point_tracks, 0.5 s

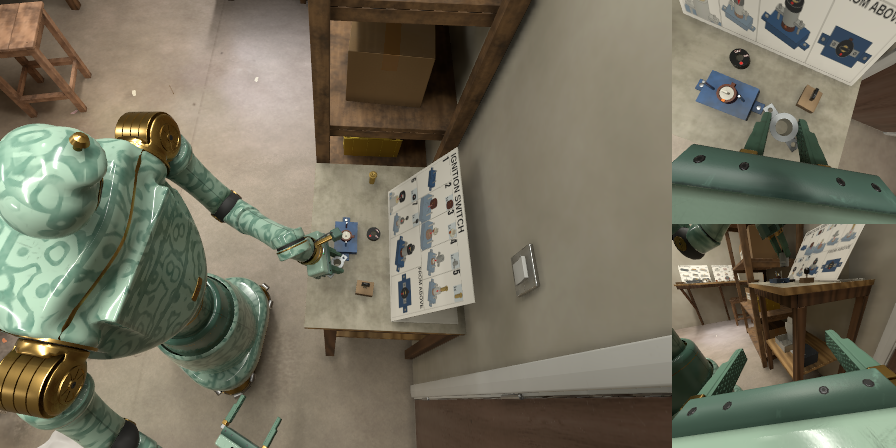R -209 509 1075, 47 -77 43, 87 35 -34, 110. L 4 107 1084, 53 29 80, 13 90 -41, 35. Base. Camera 1939, 2 -41 -91
0: (232.7, 454.6, 1.023)
1: (239.6, 397.8, 1.097)
2: (278.1, 422.0, 1.052)
10: (311.5, 251.8, 0.988)
11: (337.8, 271.5, 1.073)
12: (335.1, 252.5, 1.096)
base: (0.000, 0.000, 0.000)

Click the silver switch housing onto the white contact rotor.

10: (326.8, 227.7, 1.011)
11: (347.0, 231.2, 1.117)
12: (342.5, 226.2, 1.123)
